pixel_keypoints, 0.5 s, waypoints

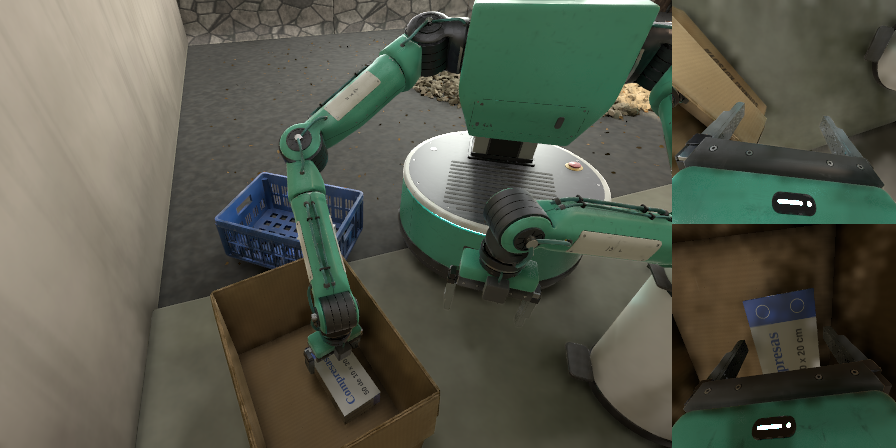R -7 314 846, -4 68 73, 85 -36 38, 110. L 263 154 634, 4 76 64, 94 19 -28, 110. Camera 857, -4 -76 -64

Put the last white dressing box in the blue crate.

R499675536474727533518686532 L662557500684640500608613500
